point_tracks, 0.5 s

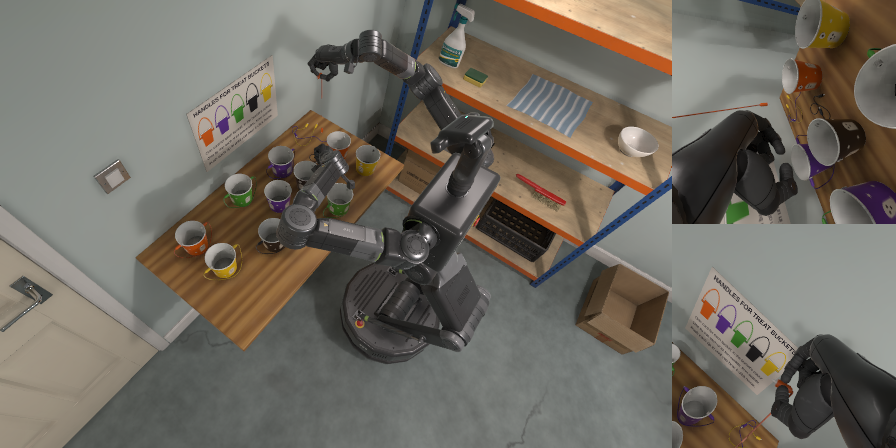R -60 -498 1285, -35 38 86, -86 -50 -12, 0, tips 18 35 107, 19 54 108, 7 45 63, -10 43 56, -22 42 51. L -78 -222 1435, -66 18 73, -42 72 -56, 4, tips 18 -33 107, 18 -61 108, 6 -43 75, -10 -40 66, -21 -39 60. Base. Camera 2143, 7 -52 -85
0: (329.0, 47.9, 1.182)
1: (319.7, 77.1, 1.286)
2: (314.6, 73.8, 1.284)
3: (0.018, 0.035, 0.107)
4: (0.019, 0.054, 0.108)
5: (0.007, 0.045, 0.063)
6: (-0.010, 0.043, 0.056)
7: (-0.022, 0.042, 0.051)
10: (335.3, 154.2, 1.347)
11: (312.8, 166.2, 1.428)
12: (315.7, 162.1, 1.441)
13: (0.018, -0.033, 0.107)
14: (0.018, -0.061, 0.108)
15: (0.006, -0.043, 0.075)
16: (-0.010, -0.040, 0.066)
17: (-0.021, -0.039, 0.060)
base: (0.000, 0.000, 0.000)

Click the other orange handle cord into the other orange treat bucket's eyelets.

0: (322.5, 51.4, 1.139)
1: (313.7, 81.1, 1.244)
2: (308.4, 77.6, 1.242)
3: (0.019, 0.046, 0.102)
4: (0.022, 0.041, 0.098)
7: (-0.021, 0.041, 0.052)
10: (338.7, 153.4, 1.380)
11: (311.1, 159.6, 1.440)
12: (313.5, 155.4, 1.453)
14: (0.018, -0.062, 0.108)
16: (-0.010, -0.040, 0.067)
